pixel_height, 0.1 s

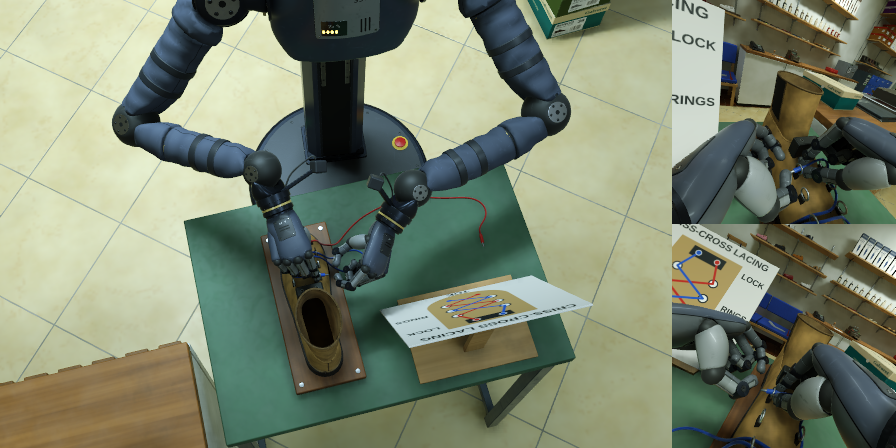R -50 1480 547, 32 88 -36, 19 -43 -88, 0, tips 14 39 125, 16 55 126, 6 45 63, -10 43 56, -22 42 51. L -15 1485 550, -82 54 -19, -15 12 98, 5, tips 18 -33 106, 18 -62 108, 7 -44 74, -10 -41 66, -21 -39 59. Base. Camera 1589, -1 92 40, 100 1 0

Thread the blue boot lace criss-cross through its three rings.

R314273106500500500500t502513496i502487495m500500500r500499500l501499501 L332272104500500500501t500501500i500500500m500500500r500500499l500500500
